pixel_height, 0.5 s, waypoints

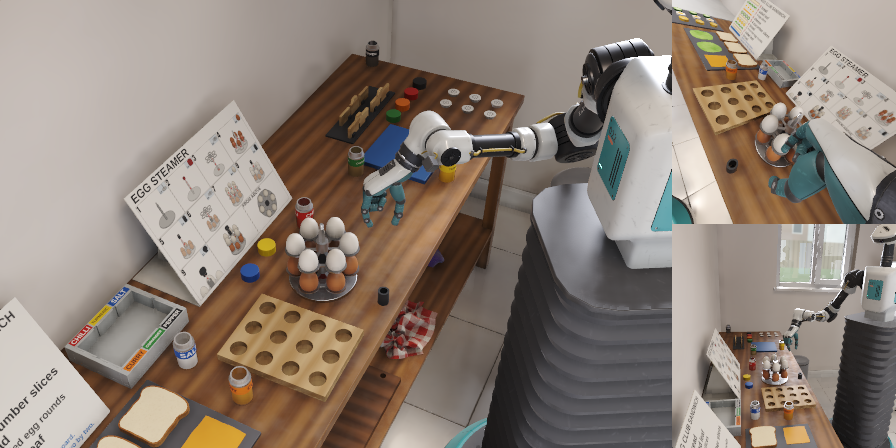R 87 1094 1226, 2 98 -22, -100 0 -9, 25, tips 15 19 125, 15 74 126, 7 44 74, -10 40 66, -21 39 60. Base. Camera 1268, -1 67 74, 100 1 0

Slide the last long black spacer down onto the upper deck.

R385266081474504498499t500500500i500500500m500500500r500499499l500500500 B500500500
